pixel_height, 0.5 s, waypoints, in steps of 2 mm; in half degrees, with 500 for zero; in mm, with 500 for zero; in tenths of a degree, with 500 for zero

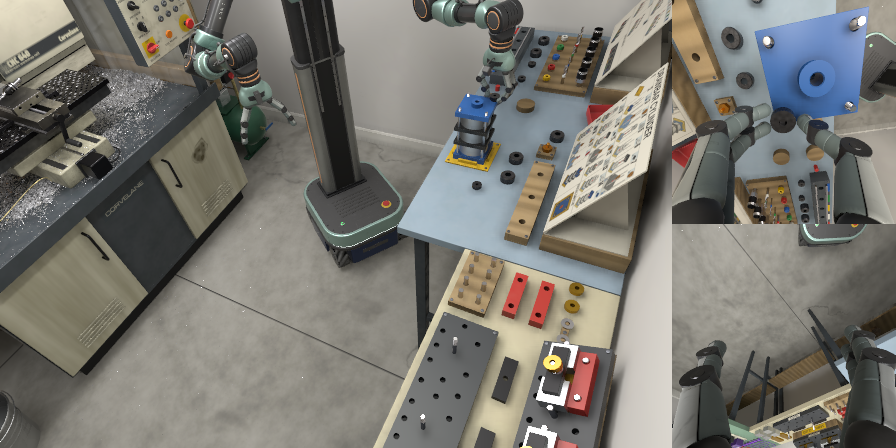R -314 769 1083, 7 99 -10, 91 -2 42, 126, tips 0 -75 146, 12 74 147, -12 74 147. L 350 820 1186, 0 100 0, -74 0 67, 29, tips 0 23 146, 12 -22 147, -12 -22 147. Base. Camera 1866, -11 74 66, 99 15 0

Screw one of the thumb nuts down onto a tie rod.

R267128549500500500500 L494093523499489500491t500495499i500505499m500504500 B500500500
